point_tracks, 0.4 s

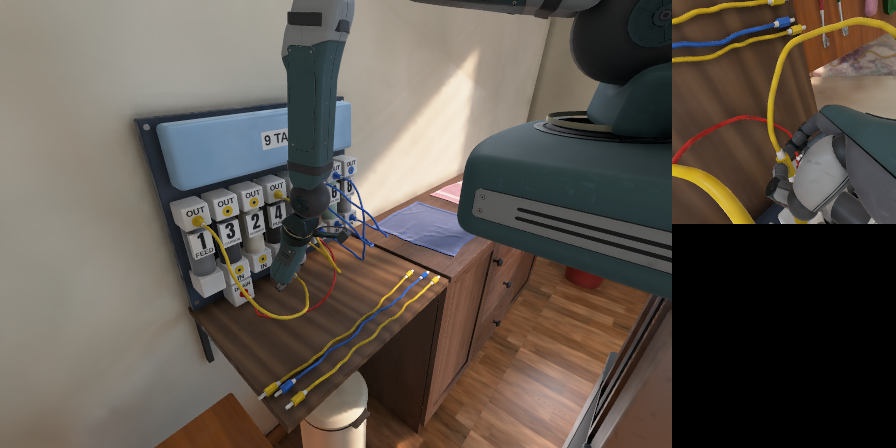R -103 119 736, -2 34 94, -56 77 -29, 1, tips 18 36 106, 18 58 108, 7 45 62. Camera 550, -2 -89 -45
0: (284.3, 261.7, 0.624)
1: (293.9, 269.8, 0.740)
2: (288.5, 277.0, 0.733)
3: (0.018, 0.036, 0.106)
4: (0.018, 0.058, 0.108)
5: (0.007, 0.045, 0.062)

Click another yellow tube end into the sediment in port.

0: (265.7, 255.7, 0.672)
1: (278.4, 264.2, 0.788)
2: (273.6, 270.8, 0.782)
3: (0.022, 0.062, 0.086)
4: (0.025, 0.031, 0.087)
